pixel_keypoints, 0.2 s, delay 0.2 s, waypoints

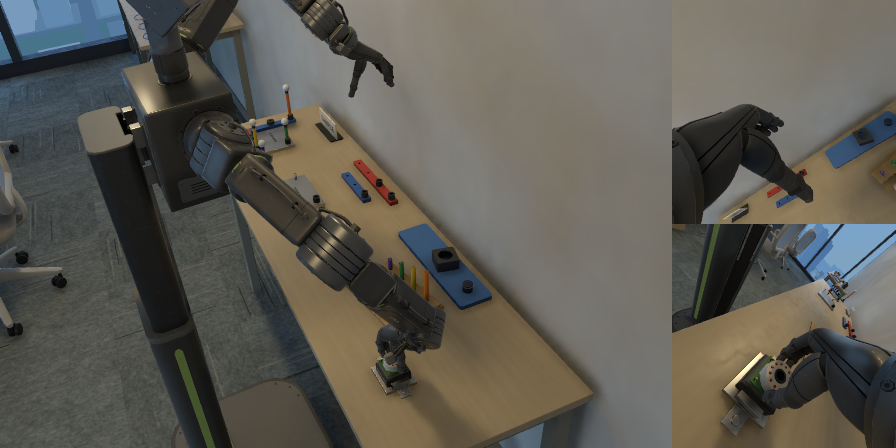R 119 286 1345, 7 79 61, -51 -50 70, 37, tips 14 10 105, 20 60 105, 4 60 106, -8 36 47, -17 33 44. L 80 -309 1439, 9 81 58, -90 32 -29, 81, tips 13 10 103, 18 -89 104, 3 -90 105, -11 -90 102, -24 -88 86. Base. Camera 1079, -9 -81 -58

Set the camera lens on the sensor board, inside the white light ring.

R552617482565696477544662487t499494500i500511500m500512500r500498505l500501503 L531219500514304500553287500 B500500500
